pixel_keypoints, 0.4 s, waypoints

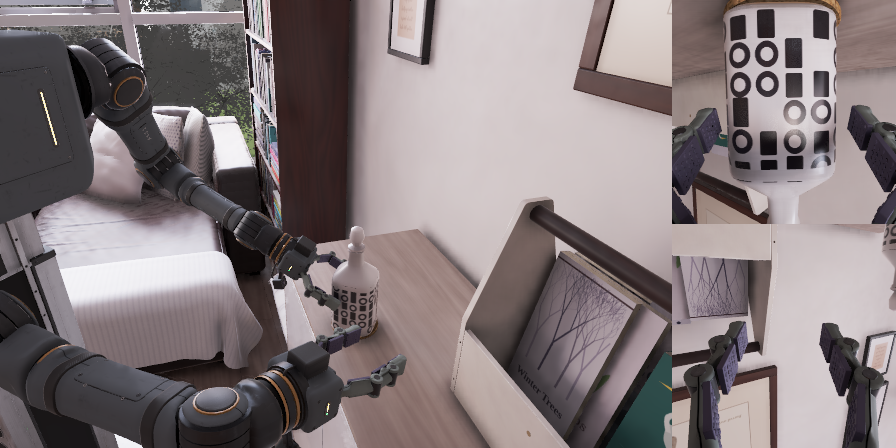R 46 164 585, 69 -13 71, -71 -34 62, 65. L 22 136 935, 84 54 -2, 31 -44 84, 105. Camera 643, 1 -88 -47

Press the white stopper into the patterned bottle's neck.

R465741500 L428528509487551509465599510
